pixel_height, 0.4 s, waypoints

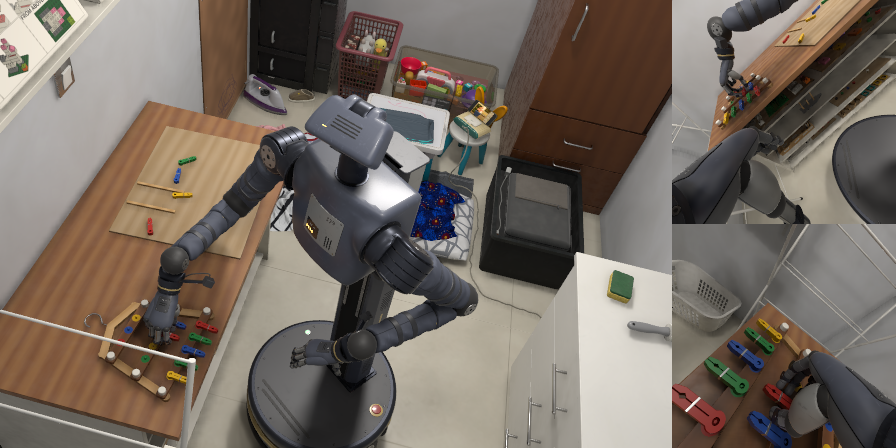R -279 1586 962, 0 100 -1, -25 -1 -97, 23, tips 15 25 125, 22 64 125, 4 63 124, -11 47 112, -21 39 60. L 129 1587 898, 0 100 0, 94 0 -35, 96, tips 15 12 123, 21 -106 124, 4 -106 125, -13 -107 122, -28 -104 102. Base. Camera 1622, 8 74 66, 99 -11 0

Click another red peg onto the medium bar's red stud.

R168334031500500499503t500500500i500502500m500503500r500502502l500500500 L316363035 B500500500
